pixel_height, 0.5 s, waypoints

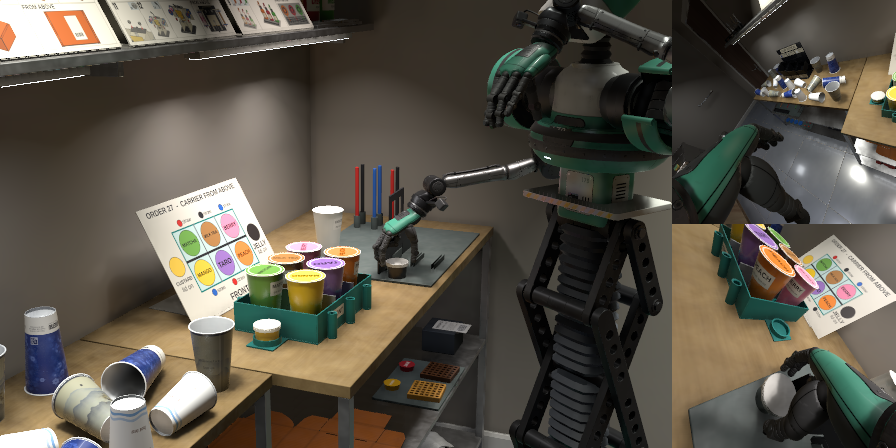R 161 698 2206, -1 100 2, -96 -1 -26, 73, tips 15 3 124, 24 90 125, 6 91 125, -10 40 66, -21 39 59. L 322 224 1560, 0 100 0, 84 0 54, 96, tips 15 12 123, 21 -106 124, 4 -106 125, -13 -107 122, -28 -104 102. Base. Camera 754, 0 26 97, 100 1 0

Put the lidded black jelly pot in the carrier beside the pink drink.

R397260052500500500482t500511500i500490500m500490500r500499500l500500499 L513116530500500500500 B500500500
